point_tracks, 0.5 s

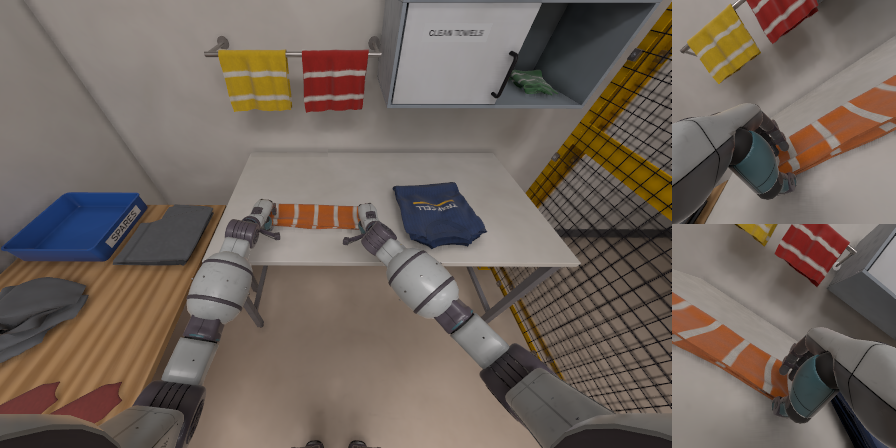R 110 -3 971, 0 28 96, 1 -96 28, 40, tips 21 28 153, 30 88 154, 6 88 154. L -266 -18 983, 0 28 96, 0 96 -28, 41, tips 22 -28 153, 30 -88 155, 6 -89 154. Base. Head 0 48. Camera 760, 0 -67 -74
0: (365.7, 212.8, 0.856)
1: (362.2, 229.4, 0.962)
2: (361.9, 215.2, 0.979)
3: (0.021, 0.028, 0.153)
4: (0.030, 0.088, 0.154)
5: (0.006, 0.088, 0.154)
10: (261.7, 208.6, 0.868)
11: (269.7, 225.6, 0.974)
12: (270.9, 211.6, 0.991)
13: (0.022, -0.028, 0.153)
14: (0.030, -0.088, 0.155)
15: (0.006, -0.089, 0.154)
base: (0.000, 0.000, 0.000)
head: (-0.001, 0.836)

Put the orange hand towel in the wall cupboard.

0: (365.6, 212.8, 0.856)
1: (362.2, 229.5, 0.962)
2: (361.9, 215.2, 0.979)
3: (0.021, 0.027, 0.153)
5: (0.006, 0.089, 0.154)
10: (262.0, 208.2, 0.867)
11: (269.9, 225.3, 0.973)
12: (271.1, 211.1, 0.990)
13: (0.021, -0.027, 0.153)
14: (0.030, -0.089, 0.154)
